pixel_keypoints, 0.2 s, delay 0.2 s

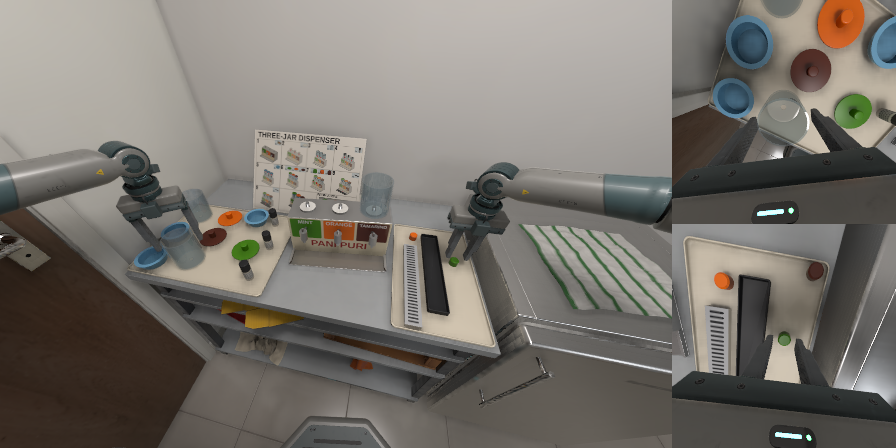R 374 93 689, 0 74 67, 98 13 -15, 41. L -470 50 671, 0 74 67, 91 -28 31, 99. Base. Head 2 42. Camera 582, 0 -74 -67

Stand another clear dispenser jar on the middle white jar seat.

R636501500 L323479507366517506322534507 B500500500
